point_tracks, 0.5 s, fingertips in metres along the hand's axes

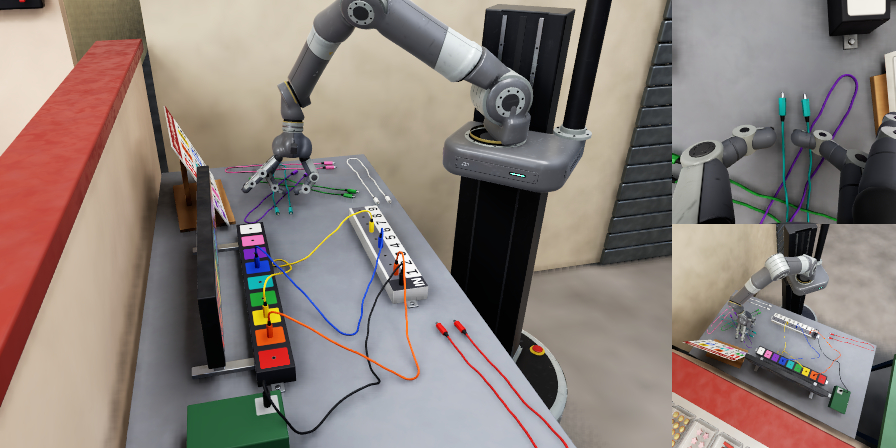R -132 -89 1596, -6 97 23, -100 -4 -9, 17, tips 0 -22 158, 30 124 157, 0 19 160, -30 125 157. Base. Camera 1535, -1 -88 -48
0: (290.9, 150.4, 1.569)
1: (295.6, 192.4, 1.598)
2: (282.7, 191.8, 1.595)
3 thumb: (0.000, -0.022, 0.158)
4 index: (0.030, 0.124, 0.157)
5 middle: (0.000, 0.019, 0.160)
6 ring: (-0.030, 0.125, 0.157)
base: (0.000, 0.000, 0.000)

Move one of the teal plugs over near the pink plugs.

0: (291.1, 165.4, 1.567)
1: (295.5, 207.3, 1.595)
2: (282.9, 206.8, 1.590)
3 thumb: (0.000, -0.021, 0.158)
6 ring: (-0.030, 0.124, 0.157)
